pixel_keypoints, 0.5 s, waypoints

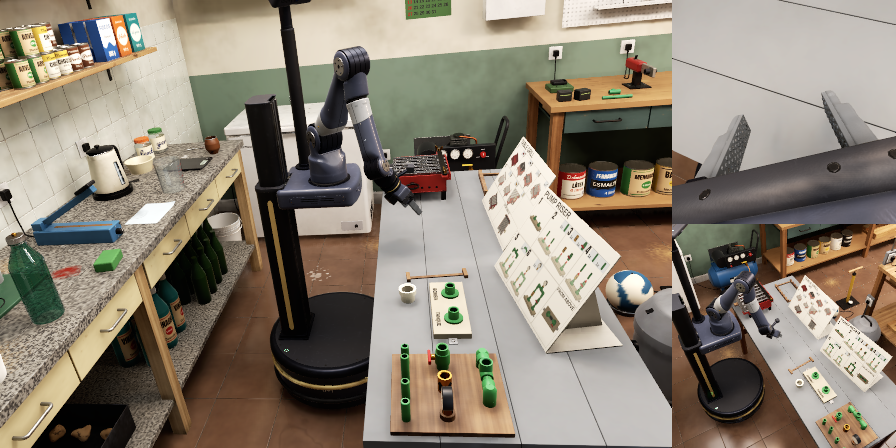R 266 -59 1815, 60 56 58, 46 35 -82, 72. Base. Camera 914, -10 -89 -44

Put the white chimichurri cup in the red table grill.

R545493420568515411575534403 B500500500
